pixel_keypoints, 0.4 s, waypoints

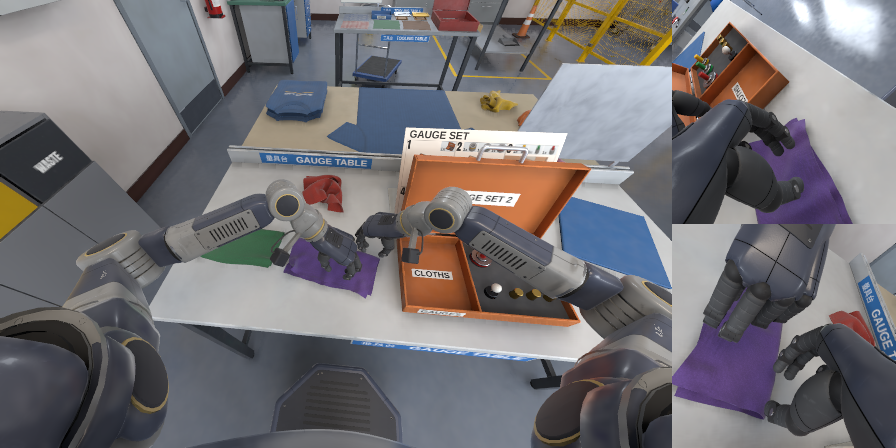R 98 68 617, 0 61 79, -87 -38 30, 31, tips 15 24 125, 24 70 125, 6 70 125, -10 40 66, -21 39 60. L 4 116 586, -1 61 79, -96 -23 16, 31, tips 15 -23 125, 24 -69 126, 7 -70 125, -10 -40 66, -21 -39 60. Base. Head 5 52. Camera 606, 0 -61 -79

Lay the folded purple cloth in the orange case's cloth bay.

R540498540543542539524534531t500500499i500500500m500500500r500500500l500500500 L521542518506574516529583513t500500500i500500500m500500500r500500500l500500500 B500500500
